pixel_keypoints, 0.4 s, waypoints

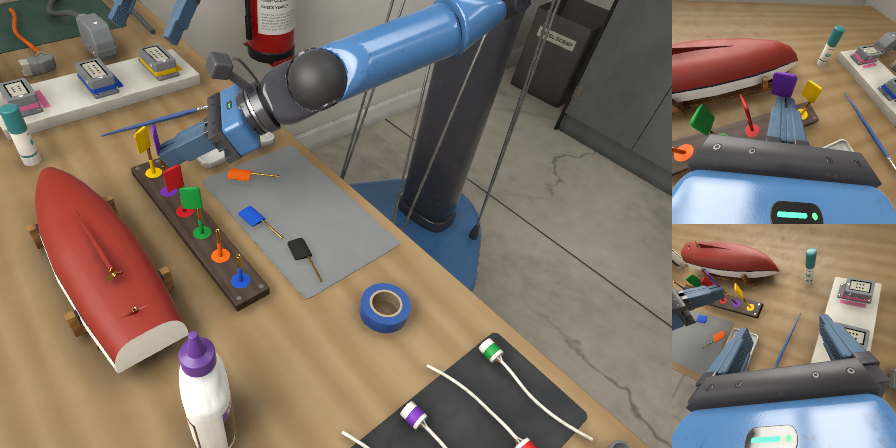R -296 -308 775, -38 93 -5, -90 -35 25, 94. L -225 -97 684, -90 40 18, -19 -71 68, 2. Camera 523, 8 -69 -71

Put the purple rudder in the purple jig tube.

R340119500 L413352519338396525338421512
